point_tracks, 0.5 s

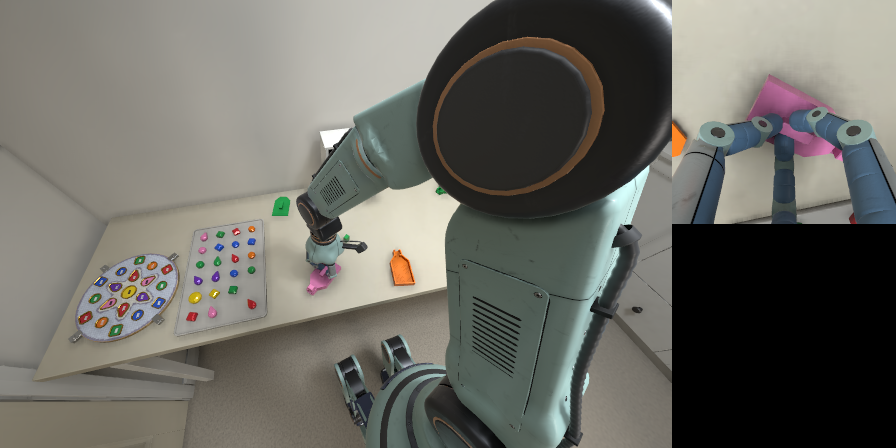R -27 120 640, 1 63 78, -60 63 -50, 8, tips 0 -10 145, 13 7 146, -10 6 146. Base. Camera 612, 0 -61 -79
0: (323.4, 241.9, 0.546)
1: (328.4, 262.4, 0.647)
2: (322.2, 269.6, 0.633)
3: (0.000, -0.010, 0.145)
4: (0.013, 0.007, 0.146)
5: (-0.010, 0.006, 0.146)
base: (0.000, 0.000, 0.000)

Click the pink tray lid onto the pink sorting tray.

0: (323.1, 241.2, 0.544)
1: (327.6, 263.1, 0.642)
2: (323.1, 268.3, 0.632)
3: (0.000, -0.003, 0.142)
4: (0.003, 0.002, 0.141)
5: (0.000, 0.000, 0.141)
